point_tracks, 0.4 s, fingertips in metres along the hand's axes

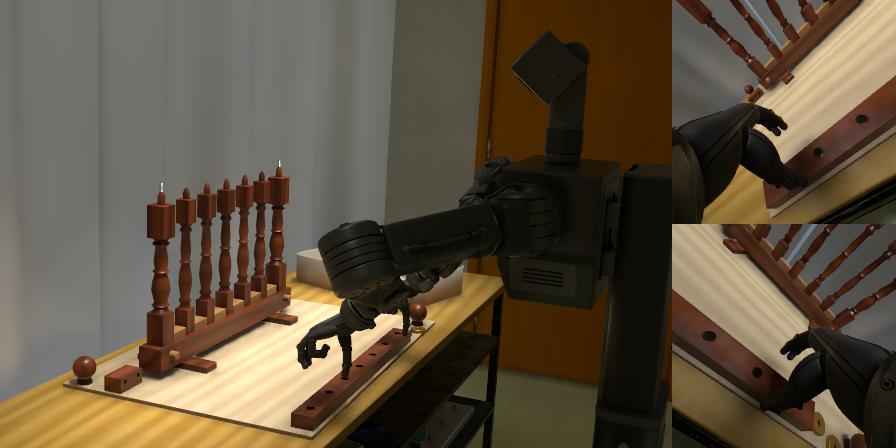R 116 228 1978, -11 97 21, -92 -18 35, 63, tips 13 1 105, 20 77 106, 5 77 105, -9 33 55, -18 32 50. L -19 262 1646, -10 97 22, 91 18 -37, 63, tips 12 -1 105, 20 -77 105, 5 -77 105, -8 -34 55, -18 -33 50. Base. Camera 658, 4 -98 -19
0: (394.0, 274.0, 1.953)
1: (405.3, 330.3, 1.964)
2: (369.9, 322.2, 1.993)
3 thumb: (0.013, 0.001, 0.105)
4 index: (0.020, 0.077, 0.106)
5 middle: (0.005, 0.077, 0.105)
6 ring: (-0.009, 0.033, 0.055)
7 little: (-0.018, 0.032, 0.050)
10: (331.4, 303.4, 1.619)
11: (345.7, 371.0, 1.631)
12: (304.5, 360.3, 1.661)
13 thumb: (0.012, -0.001, 0.105)
14 index: (0.020, -0.077, 0.105)
15 middle: (0.005, -0.077, 0.105)
16 ring: (-0.008, -0.034, 0.055)
17 little: (-0.018, -0.033, 0.050)
base: (0.000, 0.000, 0.000)

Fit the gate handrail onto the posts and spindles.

0: (394.8, 277.4, 1.954)
1: (406.1, 333.6, 1.965)
2: (370.8, 325.4, 1.994)
3 thumb: (0.013, 0.002, 0.104)
4 index: (0.020, 0.077, 0.105)
5 middle: (0.006, 0.077, 0.105)
7 little: (-0.017, 0.032, 0.050)
10: (333.5, 318.9, 1.629)
11: (347.4, 386.0, 1.640)
12: (306.3, 375.2, 1.670)
13 thumb: (0.013, -0.002, 0.105)
17 little: (-0.017, -0.033, 0.050)
